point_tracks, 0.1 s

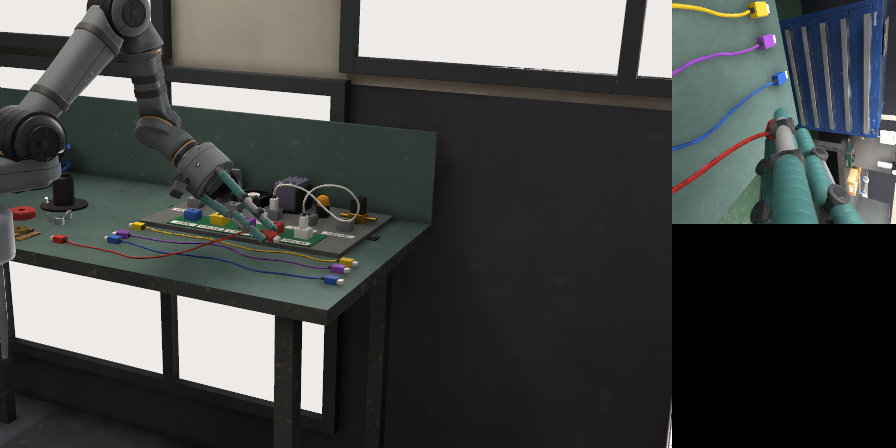R -133 9 1576, 73 67 -16, 68 -73 6, 21. Base. Camera 555, 3 -96 -29
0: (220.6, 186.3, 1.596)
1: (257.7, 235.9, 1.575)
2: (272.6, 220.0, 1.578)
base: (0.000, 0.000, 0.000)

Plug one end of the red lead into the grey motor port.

0: (222.2, 177.5, 1.603)
1: (262.1, 223.9, 1.587)
2: (269.3, 216.2, 1.585)
